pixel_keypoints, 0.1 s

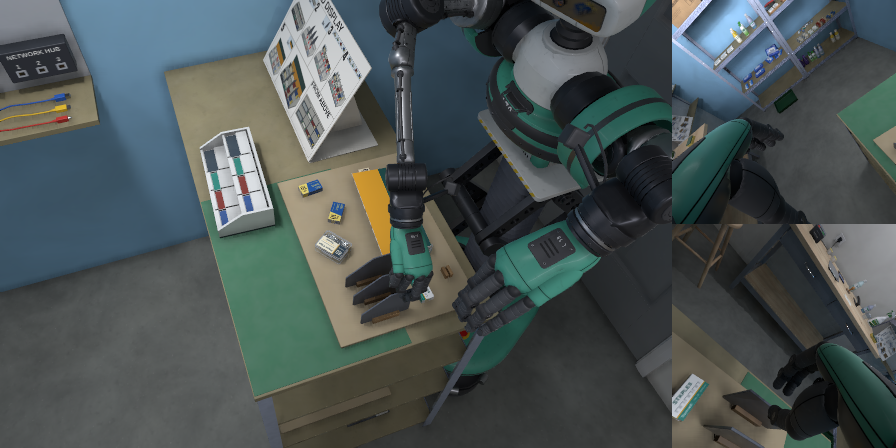R 132 118 1065, -22 64 74, 35 76 -55, 18, tips 15 30 125, 23 63 125, 6 63 125, -10 40 66, -22 39 60. L 211 87 695, -3 57 82, 94 -26 22, 96, tips 15 12 123, 21 -106 124, 4 -106 125, -13 -107 122, -28 -104 102. Base. Camera 1926, 3 -57 -82

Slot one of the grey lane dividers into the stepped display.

R587535505563581503571600506t500501500i500499500m500500500r500500500l500500500 L696524500
